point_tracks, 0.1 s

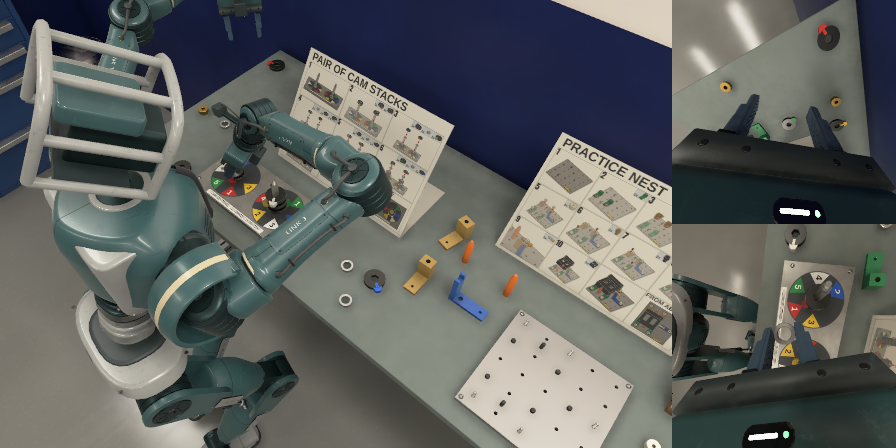R -237 -130 1198, -41 40 82, 37 -75 55, 29. L -251 -524 1424, 0 59 81, 98 -15 11, 67. Base. Camera 1038, 0 -59 -81
0: (246.2, 139.2, 1.099)
1: (227.2, 174.2, 1.184)
2: (237.2, 159.6, 1.211)
10: (237.0, -9.4, 1.327)
11: (259.5, 30.5, 1.429)
12: (227.8, 33.9, 1.420)
base: (0.000, 0.000, 0.000)

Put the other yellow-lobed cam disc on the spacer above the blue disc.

0: (246.0, 139.1, 1.099)
1: (228.2, 172.5, 1.187)
2: (236.0, 161.2, 1.208)
10: (236.8, -9.4, 1.327)
11: (259.4, 30.5, 1.429)
12: (227.7, 33.9, 1.420)
base: (-0.015, 0.030, -0.106)
